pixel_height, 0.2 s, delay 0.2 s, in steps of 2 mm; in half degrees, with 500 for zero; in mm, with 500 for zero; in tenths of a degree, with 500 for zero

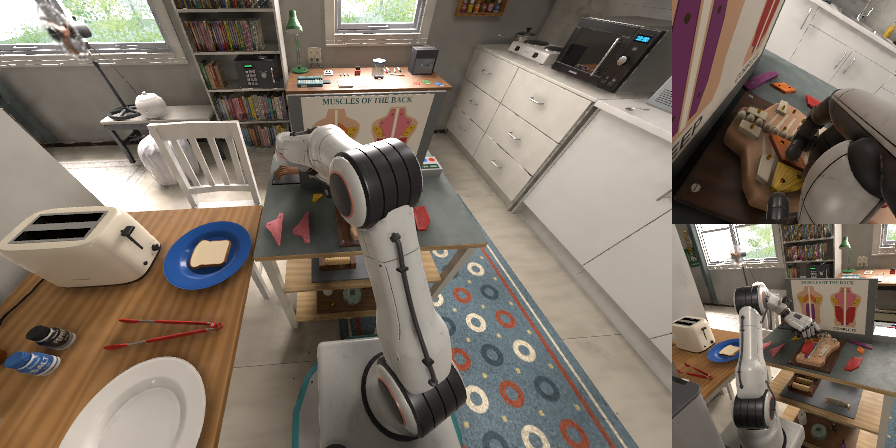R 42 566 642, 14 98 15, 99 -15 0, 25, tips 23 34 154, 24 99 156, 9 62 96, -14 60 85, -31 57 77. Base. Camera 1392, 0 75 66, 100 0 0

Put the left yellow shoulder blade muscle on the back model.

R348189426499496501506t498494507i498507507m500500508r499500506l500500504 B500500500
